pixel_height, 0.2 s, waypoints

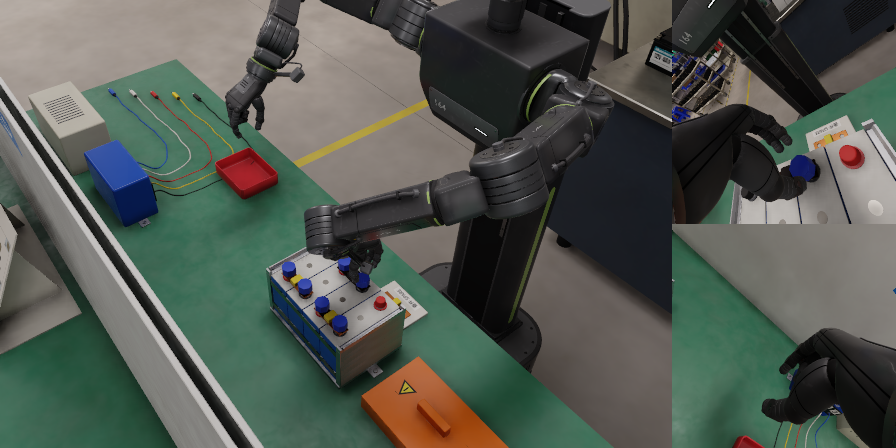R -186 787 1073, 0 100 0, -80 0 -61, 21, tips 13 16 105, 13 62 105, 5 36 62, -8 34 56, -18 33 50. L 52 883 765, 0 100 0, -60 0 -80, 37, tips 12 -15 104, 20 -64 105, 5 -64 106, -9 -34 55, -18 -33 50. Base. Camera 1055, 0 71 71, 100 0 0

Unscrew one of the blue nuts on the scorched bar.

Rt500500500i501500500m500500499r500500500l500500500 L361272162500500500499t500500500i500500500m500499500r500500500l500500500 B500500500
